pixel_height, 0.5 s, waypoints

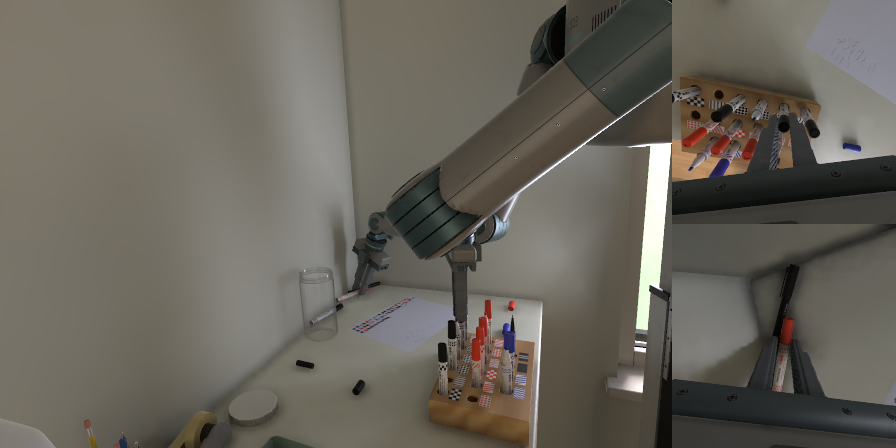R 39 509 1320, -33 92 23, 59 39 -71, 21. L 244 400 842, 0 100 0, 12 0 99, 16. Base. Camera 530, -2 21 98, 100 8 0

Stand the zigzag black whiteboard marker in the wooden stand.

R358288020500500500489 L459313128500500500494 B500500500
